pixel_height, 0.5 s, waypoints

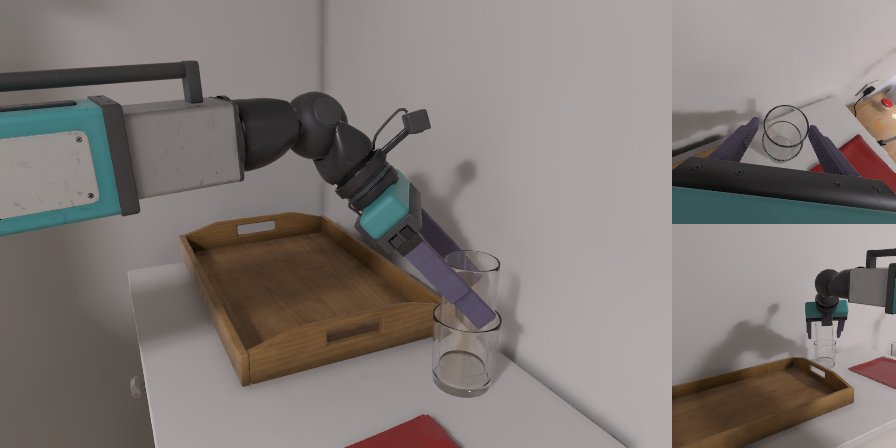R 164 274 549, 70 71 -10, -14 0 -99, 92. Camera 395, 0 33 95, 100 0 0

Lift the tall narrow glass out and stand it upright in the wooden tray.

R474292121500500500460
